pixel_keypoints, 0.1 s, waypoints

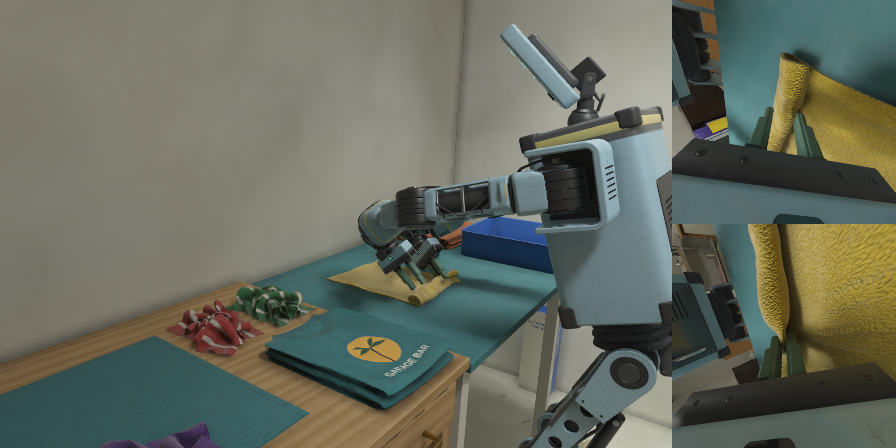R 341 170 1656, 48 73 -48, -48 68 56, 8. L 241 176 1553, 62 79 -6, -60 52 60, 30. Base. Camera 1381, 2 -97 -24

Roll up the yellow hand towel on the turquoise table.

R584537500607576501604581498 L556534494570590503585579498 B500500500
